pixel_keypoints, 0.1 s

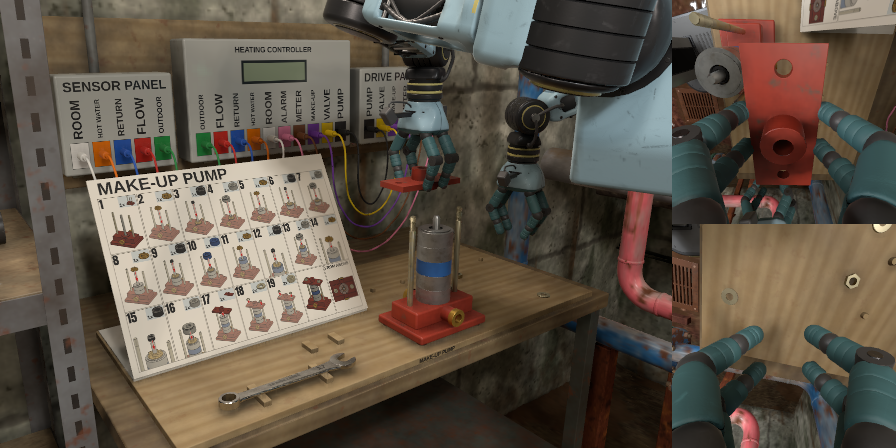R 357 8 1177, -1 96 29, -77 -19 61, 33, tips 18 -25 131, 19 25 131, -19 25 132, -19 -24 131. L 148 -79 1033, 0 96 28, -58 -23 78, 51, tips 19 33 130, 19 -34 131, -19 -34 131, -19 33 131. Base. Camera 464, 0 -96 -28

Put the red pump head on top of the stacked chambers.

R683416500690508501667501498t500500500i500500500m500500500r500500500 L589327487576428482598436493t500467489i500551474m500551474r500451475 B500500500
